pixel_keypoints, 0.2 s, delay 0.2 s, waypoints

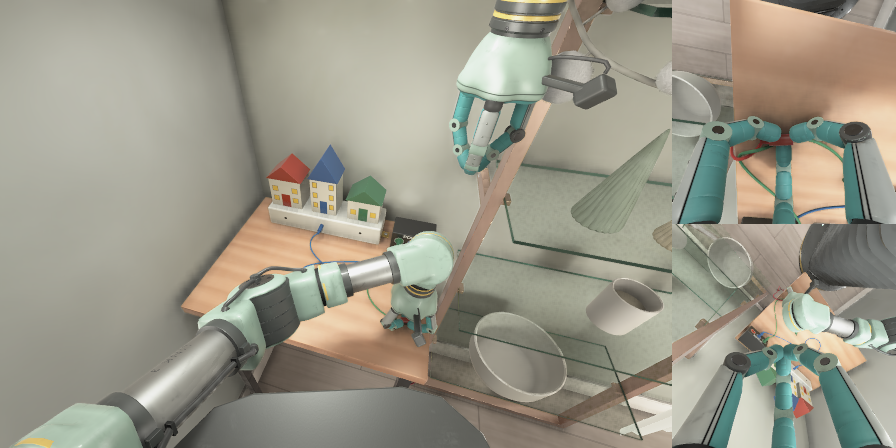R 187 -86 391, 1 73 68, -100 3 -2, 0, tips 0 -8 147, 7 3 147, -6 3 147. L 157 224 651, 0 71 70, -92 28 -28, 13, tips 0 16 131, 13 -5 132, -12 -7 134. Base. Head -2 43. Camera 612, 0 -73 -68

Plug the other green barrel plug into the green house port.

R671260501644405501627406500t500503498i495496497m506496497 L556597498544642501552637496t500497498i493502496m508505494 B500500500
